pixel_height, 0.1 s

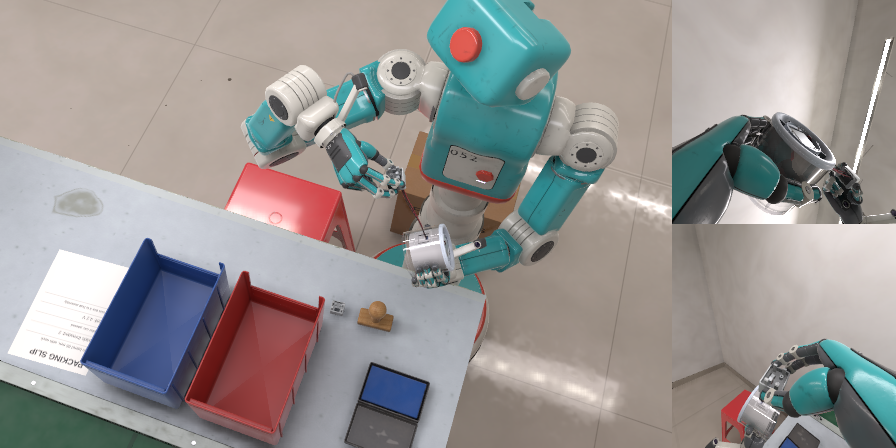R 94 763 455, 87 47 -16, -4 -26 -96, 19, tips 9 15 83, 16 43 84, 1 43 83, -6 28 37, -14 27 34. L 154 876 411, -35 -91 24, 2 25 97, 59, tips 9 4 82, 14 -66 82, 3 -64 84, -8 -65 81, -19 -69 67. Camera 1228, 2 89 45, 100 -3 0

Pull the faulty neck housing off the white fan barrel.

R397186453499500501485t504526490i497487495m502487494r500500500l500500500 L430249351500500500485t502458494i500520502m501517498r501510501
